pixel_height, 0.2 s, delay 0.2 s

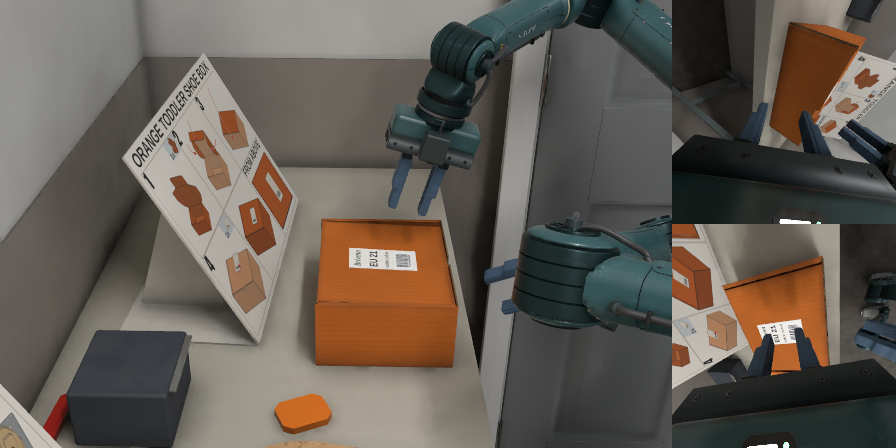R 99 491 969, -26 97 0, 97 26 -3, 30. L 223 593 911, -83 49 28, -50 -86 2, 44. Base. Camera 655, 0 48 88, 100 0 0

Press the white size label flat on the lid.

R408172197500500500550 L510295058500500500517 B500500500
